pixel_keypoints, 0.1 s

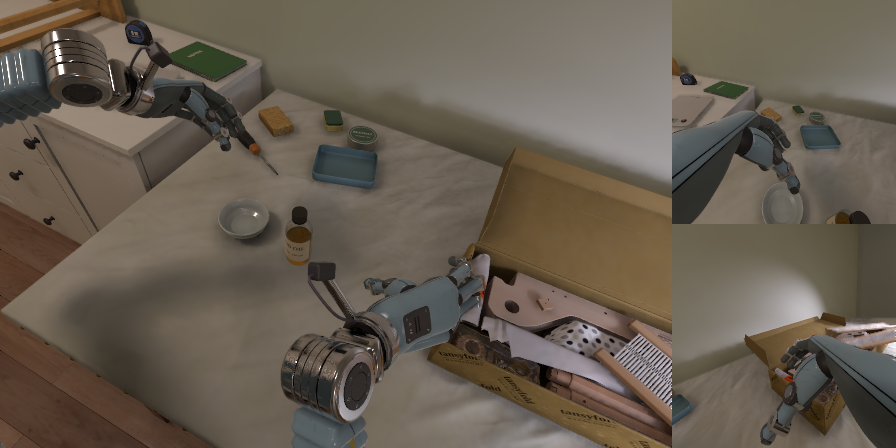R 117 77 556, -16 -12 98, 97 -17 14, 108, tips 16 23 126, 25 155 127, 7 155 127, -11 156 122, -28 156 103. L -190 -159 668, 58 69 43, -4 56 -83, 59, tips 16 -51 128, 25 -127 128, 6 -127 127, -11 -128 122, -27 -131 106. Camera 643, 9 -66 -75

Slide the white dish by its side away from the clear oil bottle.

R615616500536589500617564500 L365299559397397533415376541t500499500i500499499m500499500r500500500l500500500
